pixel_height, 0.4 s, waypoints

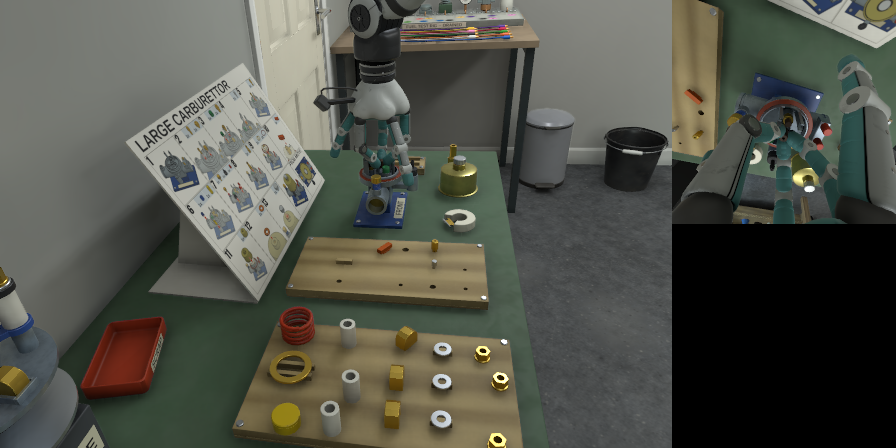R 54 386 862, 0 100 0, 75 0 66, 5, tips 0 -11 144, 93 -30 144, 7 8 144, -6 8 144, -94 -30 143. Base. Camera 492, -4 51 86, 100 7 0

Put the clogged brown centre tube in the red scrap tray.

R379153120500499500495t500520486i499500501m489485488r511485488l502500501 B500499500
